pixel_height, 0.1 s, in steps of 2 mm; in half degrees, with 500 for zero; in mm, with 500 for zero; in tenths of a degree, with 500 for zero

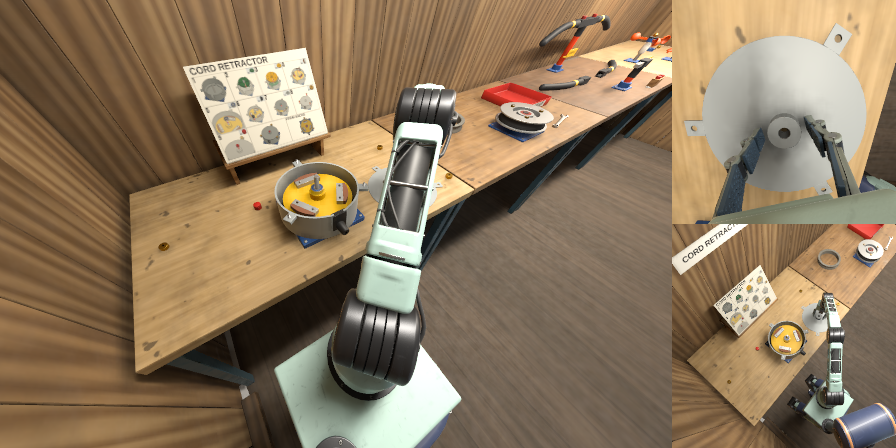R 269 583 700, 0 100 0, 77 0 -64, 71. Base. Camera 1461, 0 77 64, 100 0 0

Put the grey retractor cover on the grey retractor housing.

R402182437500500500500 B500500500
